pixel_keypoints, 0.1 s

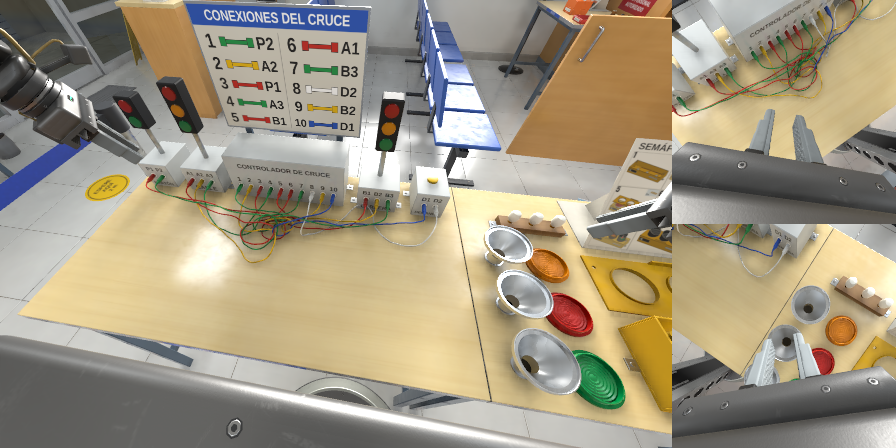R 431 2 403, -25 30 92, 81 -46 37, 26. L -391 -137 479, 34 37 86, 58 63 -51, 25. Base. Camera 613, 0 -62 -78

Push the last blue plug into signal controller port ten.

done
